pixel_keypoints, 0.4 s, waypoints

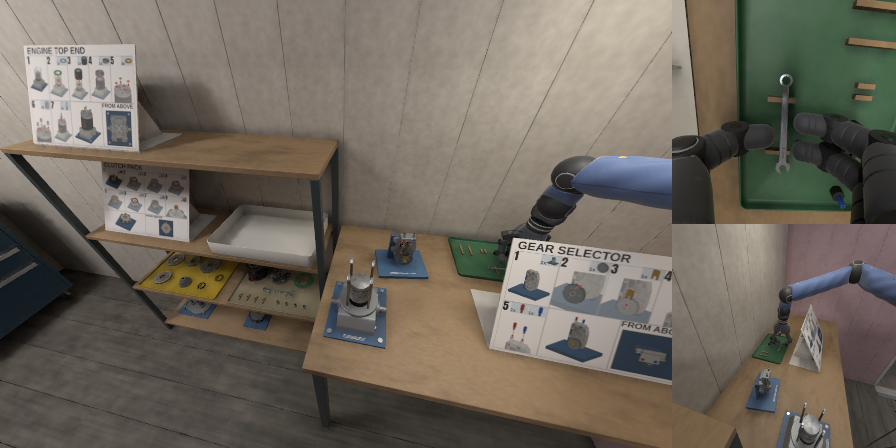R 600 147 781, 0 76 65, 17 -64 75, 16, tips 0 -20 159, 15 18 160, -15 19 160. Base. Camera 1452, -1 -79 -62

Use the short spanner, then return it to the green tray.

R687533507670572515666559513t500500500i500500500m500501500 B500500500
